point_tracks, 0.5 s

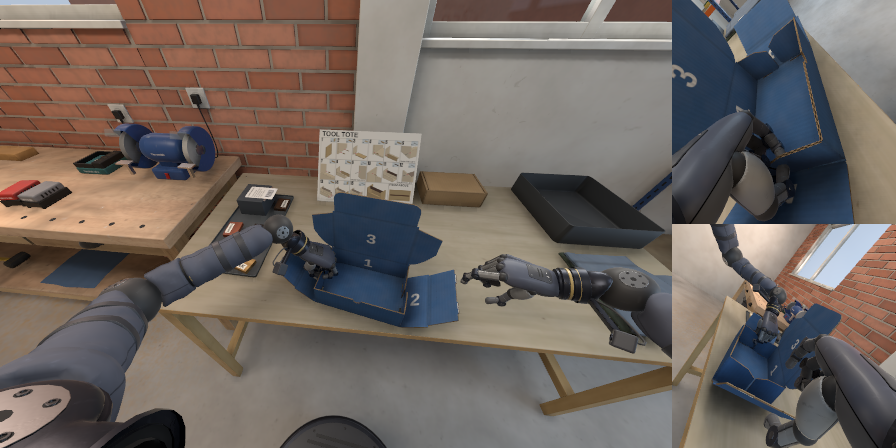R 317 152 508, -49 48 73, -78 -61 -12, 41, tips 15 8 117, 15 85 118, 6 44 74, -10 40 66, -22 40 59. L -38 164 683, 1 72 69, -100 0 1, 0, tips 16 -36 105, 19 -51 108, 6 -45 63, -11 -43 55, -22 -42 51. Base. Head 11 43. Camera 617, 0 -73 -68
0: (535.5, 273.3, 0.420)
1: (484.6, 297.6, 0.511)
2: (465.4, 282.2, 0.504)
3: (0.015, 0.008, 0.117)
4: (0.015, 0.085, 0.118)
5: (0.006, 0.044, 0.074)
6: (-0.010, 0.040, 0.066)
7: (-0.022, 0.040, 0.059)
10: (320.4, 251.9, 0.600)
11: (319.2, 276.7, 0.684)
12: (325.8, 276.7, 0.683)
13: (0.016, -0.036, 0.105)
14: (0.019, -0.051, 0.108)
15: (0.006, -0.045, 0.063)
16: (-0.011, -0.043, 0.055)
17: (-0.022, -0.042, 0.051)
base: (0.000, 0.000, 0.000)
head: (0.200, 0.751)

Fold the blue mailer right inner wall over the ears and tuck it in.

0: (533.9, 272.6, 0.421)
1: (483.5, 297.1, 0.513)
2: (464.5, 281.8, 0.505)
5: (0.006, 0.043, 0.075)
10: (319.8, 252.9, 0.608)
11: (318.4, 277.9, 0.689)
12: (324.9, 277.9, 0.689)
13: (0.018, -0.042, 0.103)
14: (0.020, -0.047, 0.105)
15: (0.006, -0.044, 0.063)
16: (-0.011, -0.044, 0.055)
17: (-0.021, -0.042, 0.051)
